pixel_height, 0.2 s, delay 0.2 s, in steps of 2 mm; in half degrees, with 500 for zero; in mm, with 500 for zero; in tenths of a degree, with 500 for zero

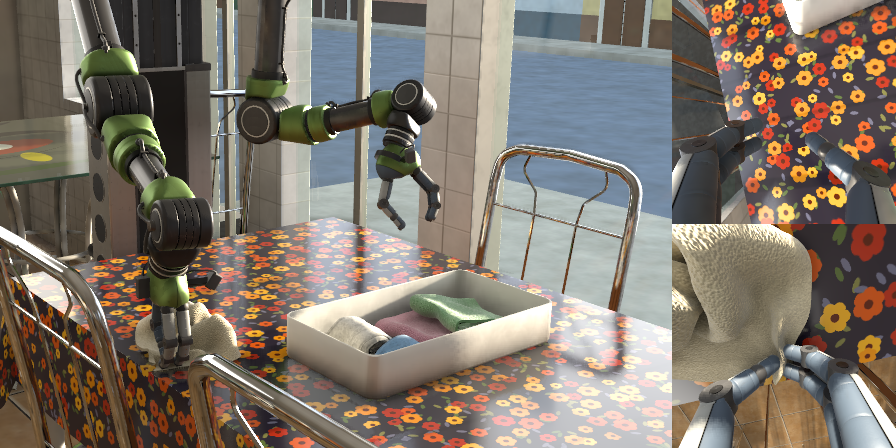R -245 594 1398, 2 100 -3, 50 -4 -86, 1, tips 0 -12 144, 12 7 145, -12 4 146. L 165 499 1895, 31 90 -32, -93 23 -28, 46, tips 0 32 145, 12 -31 147, -12 -31 147. Base. Camera 1391, 0 26 97, 100 -2 0

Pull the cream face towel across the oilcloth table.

R168349405500500500499t500524487i500482491m500481490 L414217446500500500501i500500500m500499500 B500500500
